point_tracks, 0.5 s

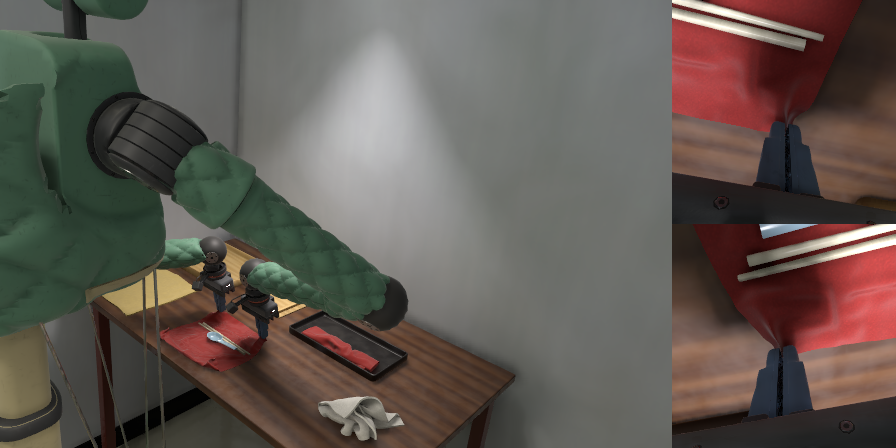R -215 321 1698, 4 87 48, -74 -30 60, 2. L -363 262 1820, 4 87 48, -74 -30 60, 2. Base. Camera 957, 9 -93 -35
0: (257.8, 299.0, 1.640)
1: (264.6, 333.6, 1.692)
2: (259.7, 330.6, 1.705)
10: (215.0, 274.3, 1.762)
11: (218.0, 304.6, 1.826)
12: (222.3, 307.3, 1.813)
base: (0.000, 0.000, 0.000)

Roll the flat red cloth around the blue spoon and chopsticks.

0: (246.2, 299.9, 1.602)
1: (260.2, 330.0, 1.669)
2: (255.0, 326.8, 1.683)
10: (202.5, 274.1, 1.726)
11: (212.7, 300.3, 1.806)
12: (217.2, 303.0, 1.792)
